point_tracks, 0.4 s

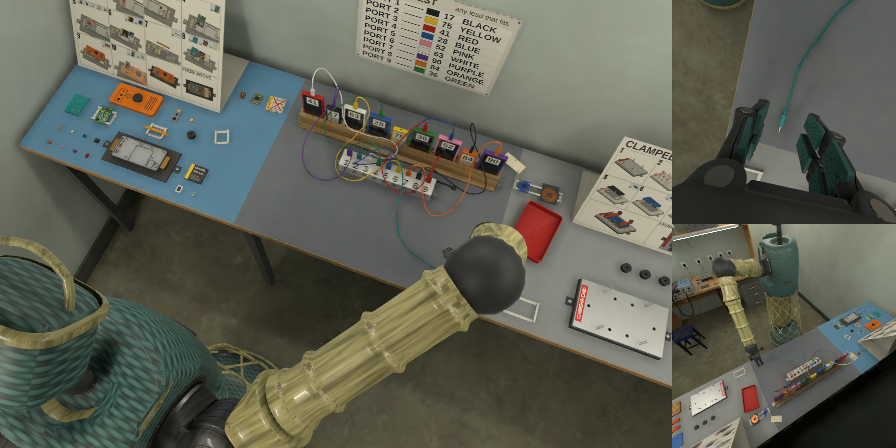R 358 125 1427, -1 38 93, 32 -88 36, 48. Base. Camera 2242, 0 -38 -93
0: (474.9, 254.0, 1.316)
1: (460.9, 279.2, 1.414)
2: (466.4, 256.8, 1.439)
base: (0.000, 0.000, 0.000)

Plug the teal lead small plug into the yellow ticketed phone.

0: (470.9, 257.3, 1.351)
1: (458.7, 276.9, 1.455)
2: (461.9, 264.3, 1.469)
